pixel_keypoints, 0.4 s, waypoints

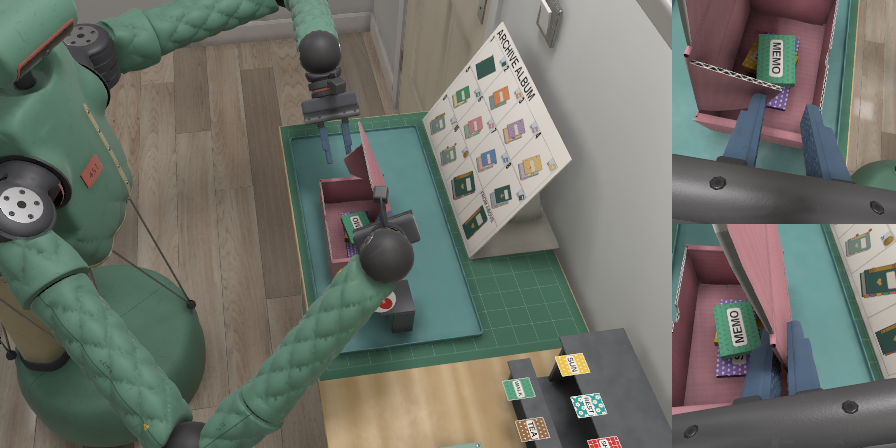R 95 -9 1408, 6 -29 95, 93 -32 -16, 7. L 6 -137 1514, 19 98 10, -98 19 -2, 30. Base. Camera 1217, 0 -64 -77

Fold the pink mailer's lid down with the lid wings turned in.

R530534508535502505545494503 L480324510482415511506406509 B500500500
